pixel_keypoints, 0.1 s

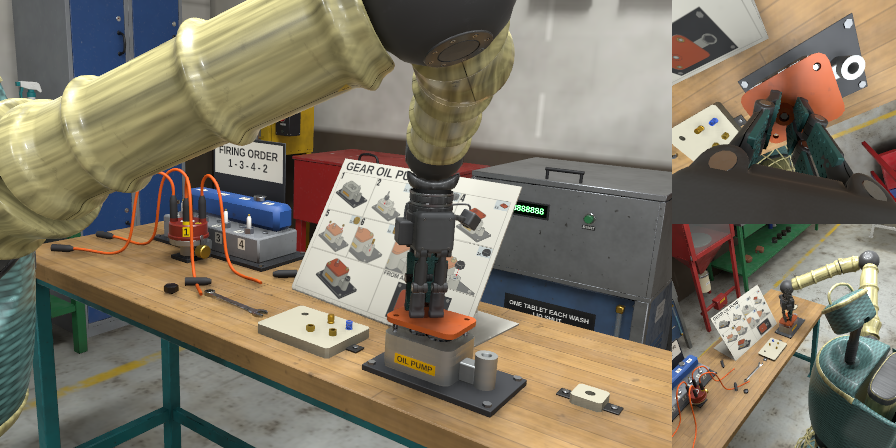R 134 119 976, -3 97 23, 12 23 -97, 19. Camera 447, 3 -97 -23

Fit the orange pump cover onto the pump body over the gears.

R591505501583615495589624507
